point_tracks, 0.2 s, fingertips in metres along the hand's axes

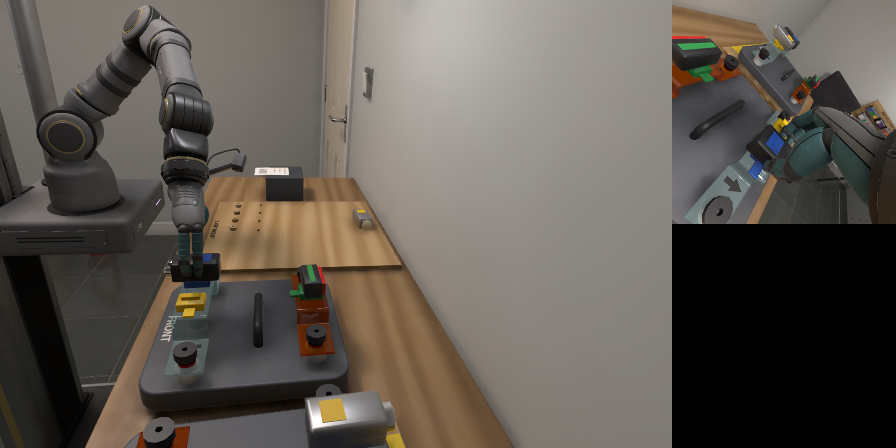R -204 56 584, -8 91 40, 20 41 -89, 29, tips 13 17 104, 18 59 105, 4 59 105. Base. Camera 424, 5 -91 -40
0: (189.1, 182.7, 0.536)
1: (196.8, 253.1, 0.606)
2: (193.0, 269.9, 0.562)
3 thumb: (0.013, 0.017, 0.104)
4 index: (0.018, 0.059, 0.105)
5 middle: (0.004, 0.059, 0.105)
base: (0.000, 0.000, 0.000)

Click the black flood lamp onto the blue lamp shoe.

0: (188.3, 183.0, 0.536)
1: (195.6, 255.6, 0.600)
2: (192.8, 267.8, 0.568)
3 thumb: (0.013, 0.018, 0.104)
4 index: (0.018, 0.058, 0.105)
5 middle: (0.004, 0.058, 0.105)
